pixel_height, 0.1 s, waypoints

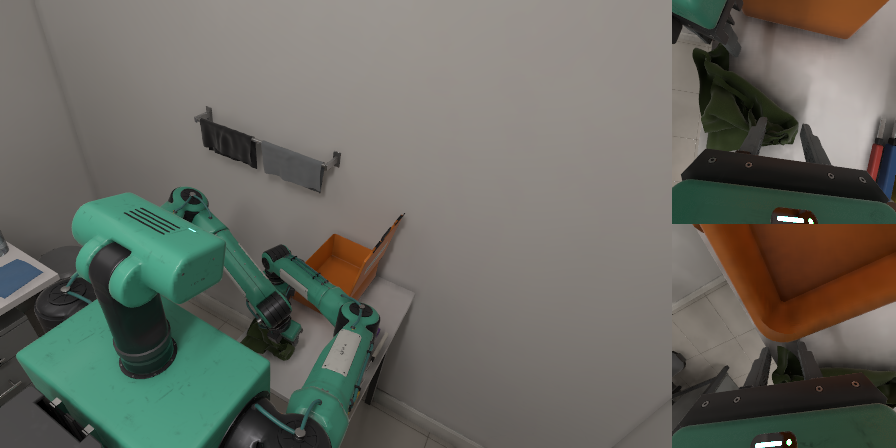R -97 1045 889, 0 100 1, 73 1 -69, 39. L -46 1002 724, 15 94 29, 88 1 -48, 50. Base. Camera 1063, 6 61 79, 99 -10 0

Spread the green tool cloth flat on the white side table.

R275302017499500499500 L288337060500500500500 B500501500
